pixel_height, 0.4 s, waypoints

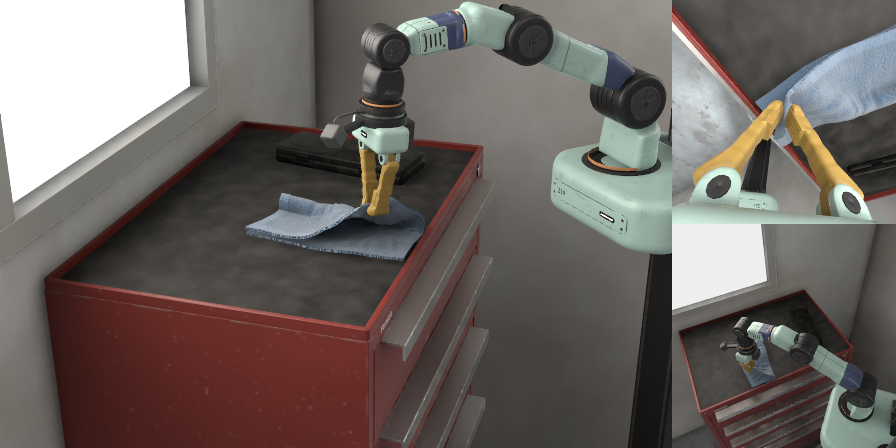R 48 617 1431, -6 100 -2, -40 0 91, 4. Camera 693, 0 41 91, 100 1 0

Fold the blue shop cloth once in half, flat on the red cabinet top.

R381218051502499494496
